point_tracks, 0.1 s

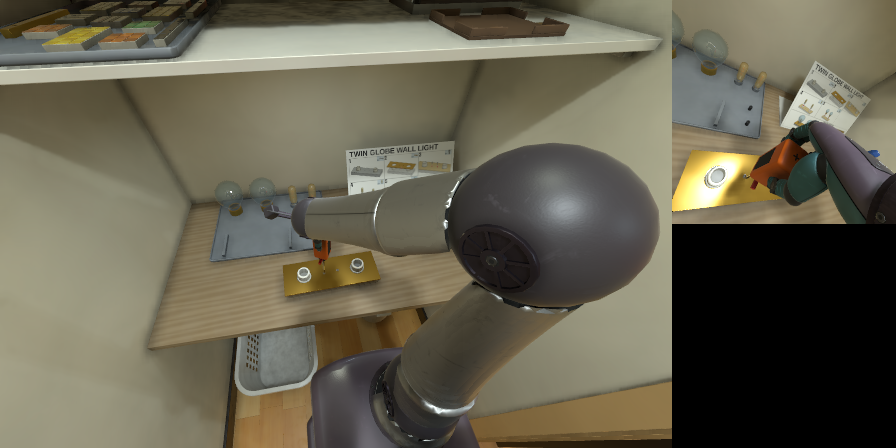R -35 44 696, -2 67 74, 25 -71 65, 36, tips 18 21 124, 24 72 125, 6 72 125, -10 43 56, -22 42 51. Base. Camera 1613, 0 -66 -75
0: (321.5, 208.0, 0.607)
1: (319.2, 246.8, 0.678)
2: (325.0, 231.5, 0.714)
3: (0.018, 0.021, 0.124)
4: (0.024, 0.072, 0.125)
5: (0.006, 0.072, 0.125)
6: (-0.010, 0.043, 0.056)
7: (-0.022, 0.042, 0.051)
base: (0.000, 0.000, 0.000)

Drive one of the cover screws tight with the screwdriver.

0: (321.8, 208.4, 0.608)
1: (320.3, 244.9, 0.683)
2: (324.5, 233.8, 0.710)
3: (0.021, 0.050, 0.116)
4: (0.022, 0.057, 0.121)
5: (0.006, 0.058, 0.120)
6: (-0.010, 0.044, 0.055)
